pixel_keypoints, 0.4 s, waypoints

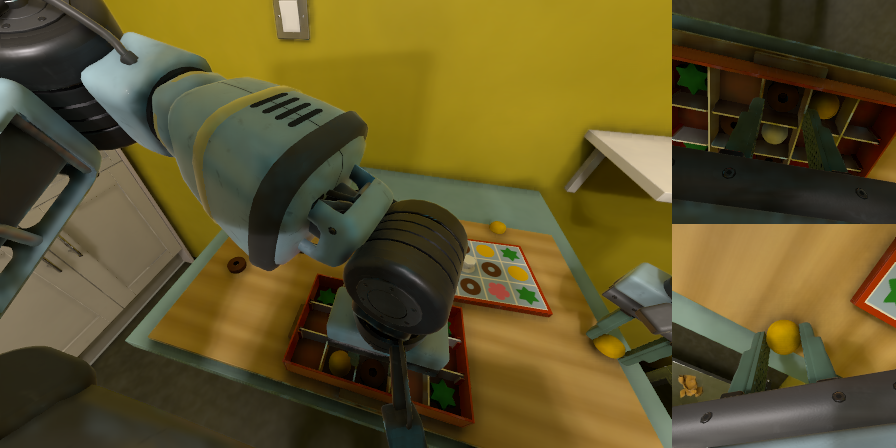R 409 176 352, -1 72 69, -49 -61 62, 31. L 51 179 313, 0 73 69, -96 -19 20, 39. Base. Head 15 44. Camera 409, 0 -72 -69

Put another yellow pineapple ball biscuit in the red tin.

R853590378783688405745640410 L537545667511610634547635617 B500501500
